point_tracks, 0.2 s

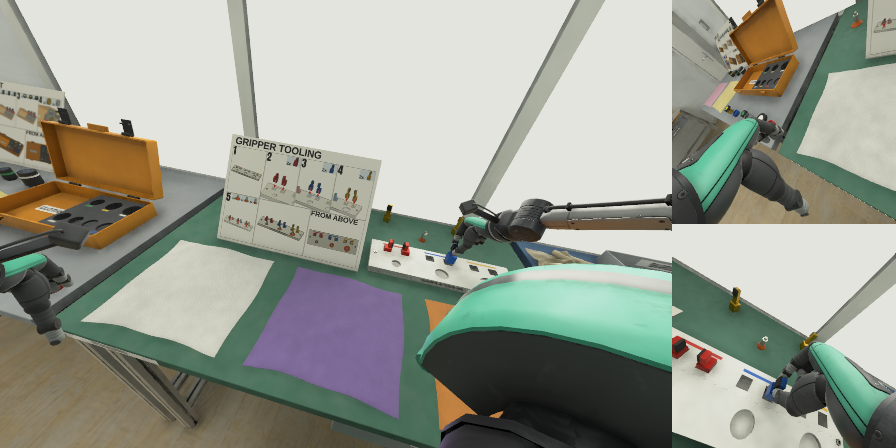R 331 67 621, -22 73 65, 27 -59 76, 3, tips 15 33 124, 16 59 125, 7 45 63, -10 42 56, -22 41 51. L -445 133 359, -11 81 58, 64 50 -58, 96, tips 15 12 123, 21 -106 124, 4 -106 125, -13 -107 122, -28 -104 102. Base. Head -40 29. Camera 1276, 11 -81 -58
0: (482.8, 214.7, 0.543)
1: (455.2, 250.2, 0.612)
2: (454.0, 244.5, 0.629)
3: (0.015, 0.033, 0.124)
4: (0.016, 0.059, 0.125)
5: (0.007, 0.045, 0.063)
6: (-0.010, 0.042, 0.056)
7: (-0.022, 0.041, 0.051)
10: (0.0, 250.9, 0.289)
11: (53.7, 334.8, 0.325)
12: (60.1, 282.2, 0.392)
13: (0.015, 0.012, 0.123)
14: (0.021, -0.106, 0.124)
15: (0.004, -0.106, 0.125)
16: (-0.013, -0.107, 0.122)
17: (-0.028, -0.104, 0.102)
base: (0.000, 0.000, 0.000)
head: (-0.701, 0.498)

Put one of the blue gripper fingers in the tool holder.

0: (481.8, 215.8, 0.545)
1: (454.2, 250.6, 0.615)
2: (453.2, 245.7, 0.630)
3: (0.017, 0.050, 0.118)
4: (0.019, 0.042, 0.119)
6: (-0.010, 0.042, 0.057)
7: (-0.021, 0.041, 0.052)
10: (0.0, 250.9, 0.289)
11: (53.7, 334.8, 0.325)
12: (60.1, 282.1, 0.392)
